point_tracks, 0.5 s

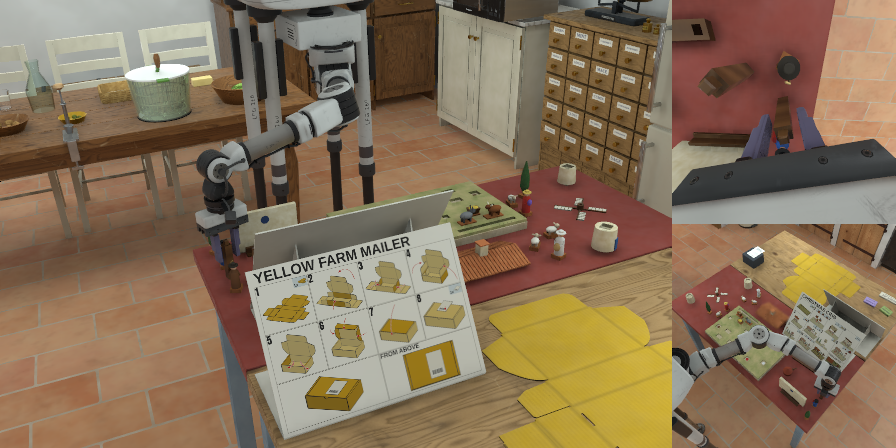R -258 70 1597, 5 89 46, -79 32 -52, 36. Base. Camera 847, -5 -89 -46
0: (219.8, 207.2, 1.541)
1: (236.7, 248.5, 1.611)
2: (216.1, 256.6, 1.582)
base: (0.000, 0.000, 0.000)

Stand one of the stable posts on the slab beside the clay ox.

0: (220.3, 208.2, 1.544)
1: (230.4, 252.1, 1.603)
2: (223.0, 255.0, 1.593)
